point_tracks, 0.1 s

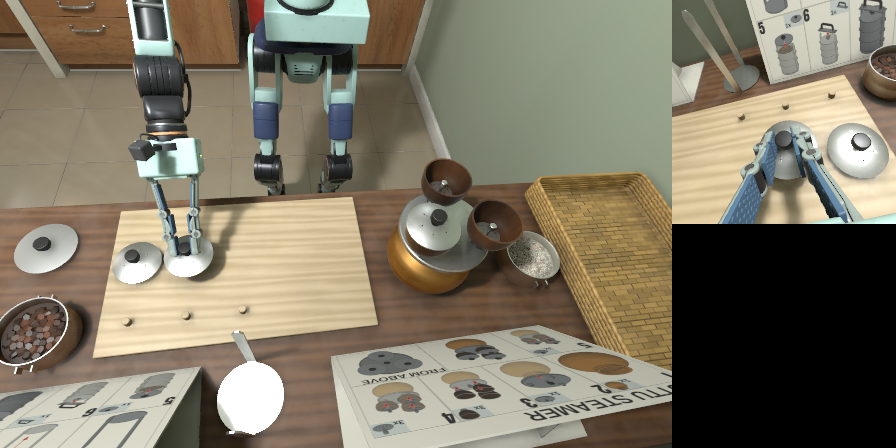R -273 34 651, 6 98 21, -98 9 -17, 22. Camera 684, 9 -52 -85
0: (173.2, 175.3, 0.626)
1: (195.5, 241.0, 0.655)
2: (171.0, 243.3, 0.648)

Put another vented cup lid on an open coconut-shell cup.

0: (187.2, 164.9, 0.602)
1: (208.1, 233.4, 0.631)
2: (189.3, 235.6, 0.626)
